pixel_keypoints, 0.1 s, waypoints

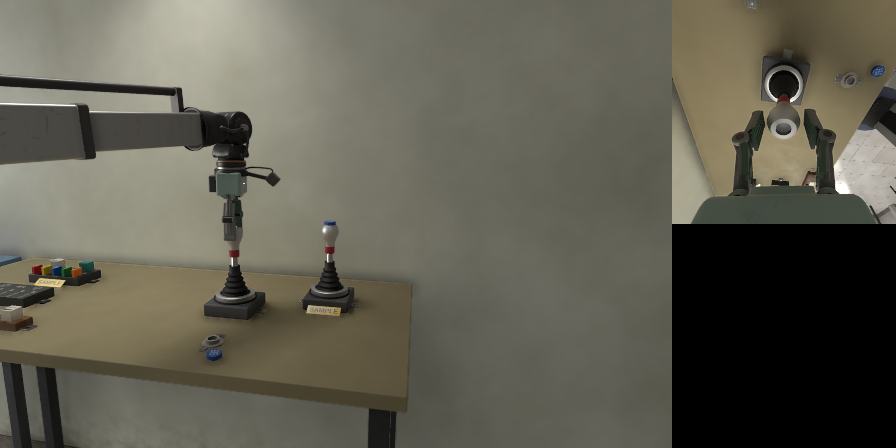R -231 18 929, -1 98 18, 0 18 -98, 51. Camera 368, 1 -98 -18

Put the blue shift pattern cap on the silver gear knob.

R395407492400484493392491492
